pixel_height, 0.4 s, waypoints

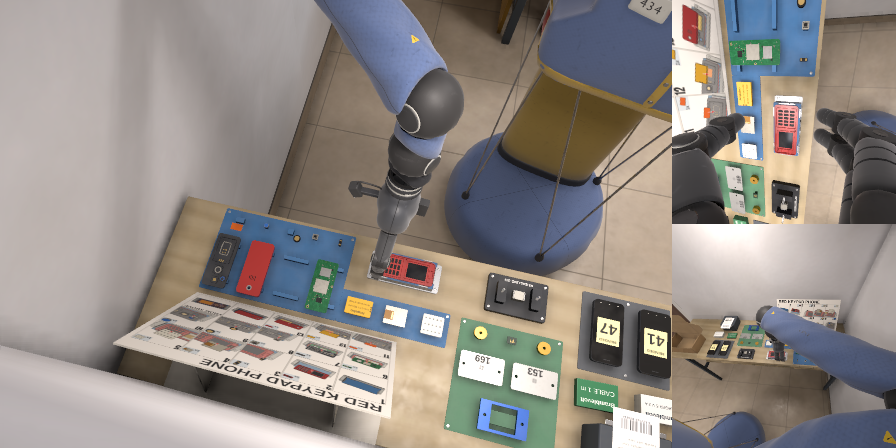R 71 897 335, -10 98 -17, 28 19 94, 94, tips 0 -64 177, 15 52 178, -15 53 178. Base. Camera 1012, -2 92 38, 100 3 0

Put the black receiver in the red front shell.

R367235109500505500468t500514500i500479482m500480482 B500500500
